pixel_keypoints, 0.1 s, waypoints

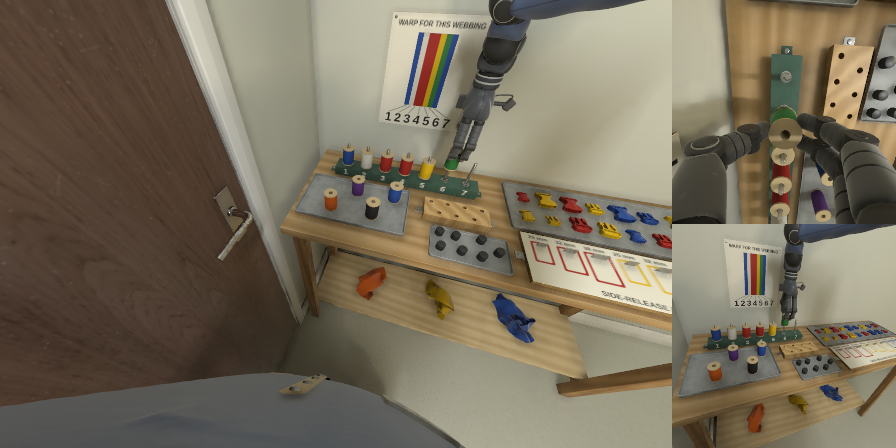R 370 -224 710, 0 67 75, -30 71 -63, 30, tips 0 -27 176, 15 25 178, -15 25 178. Base. Camera 541, 0 -65 -76

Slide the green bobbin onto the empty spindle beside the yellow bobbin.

R631350546614401533614410547t500522492i500482494m500483495 B500500500
